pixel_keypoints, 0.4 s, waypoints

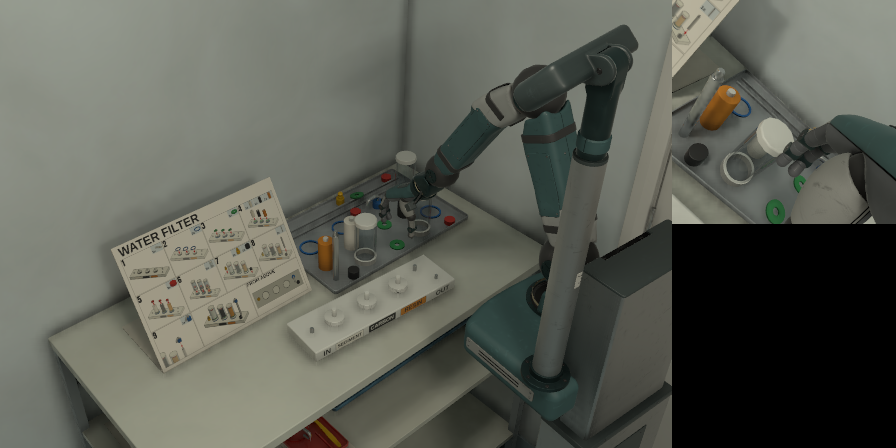R 151 1 2001, 1 80 60, -63 -46 62, 71, tips 15 4 125, 24 90 126, 6 90 125. Base. Camera 1378, -1 -79 -61

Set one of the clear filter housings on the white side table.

R582382551588455550571429550t500500500i500500500m500500500
